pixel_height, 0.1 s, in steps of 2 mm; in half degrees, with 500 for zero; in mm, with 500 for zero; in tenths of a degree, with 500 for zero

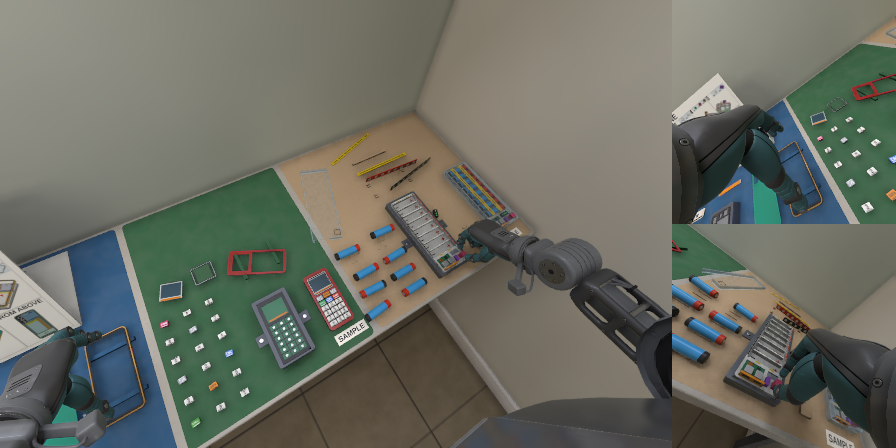R 352 630 293, -4 99 10, -46 -10 88, 6, tips 15 32 124, 15 62 126, 7 44 73, -10 40 66. L -319 519 24, -1 100 0, 51 0 -86, 96, tips 15 12 123, 21 -106 124, 4 -106 125, -13 -107 122. Base. Camera 1499, 6 87 49, 100 -7 0

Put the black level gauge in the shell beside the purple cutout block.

R465249437500500500499t500500500i500499500m500500501r500500500 L097372490 B500500500
